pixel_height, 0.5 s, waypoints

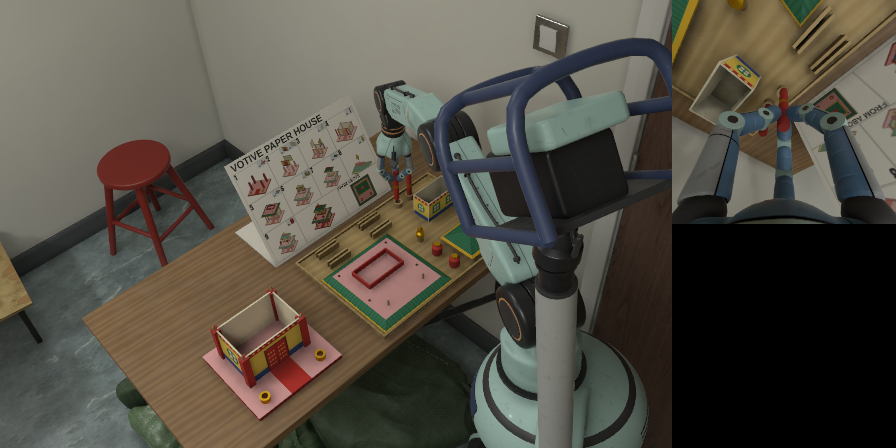R 39 1243 1456, 0 100 2, -83 -1 56, 7, tips 0 -12 145, 10 6 145, -10 6 145. Base. Camera 1376, -7 69 72, 100 10 0

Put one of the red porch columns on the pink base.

R389200152500500500505t500520488i475485481m524486482 B500500500
